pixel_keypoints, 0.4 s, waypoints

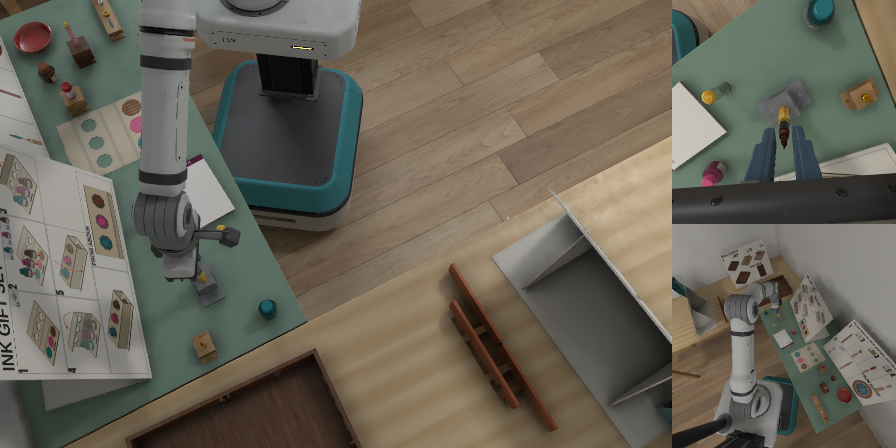R -248 70 1142, 0 38 92, 2 92 -38, 16. Base. Camera 1206, 0 -38 -92

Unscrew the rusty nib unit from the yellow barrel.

R343520501362552498354564504 B500500500
